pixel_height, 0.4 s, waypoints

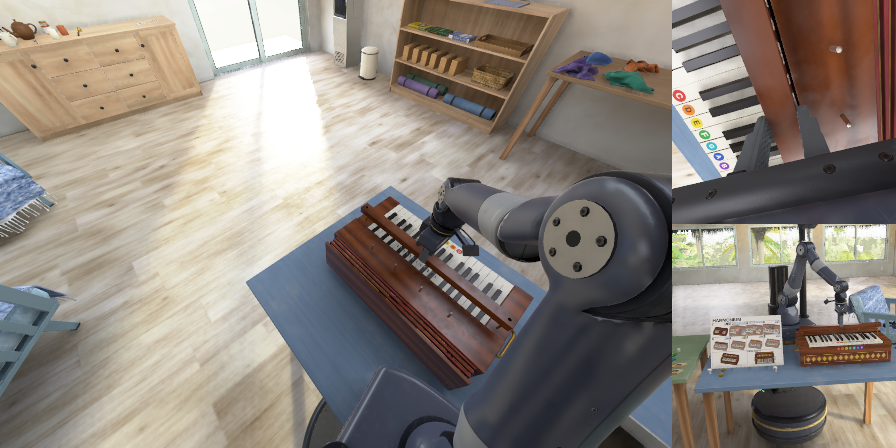R 253 574 356, 0 100 0, -76 -1 -65, 30. Base. Camera 775, 0 78 63, 100 0 0

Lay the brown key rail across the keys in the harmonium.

R427254198500500500470 B500500500
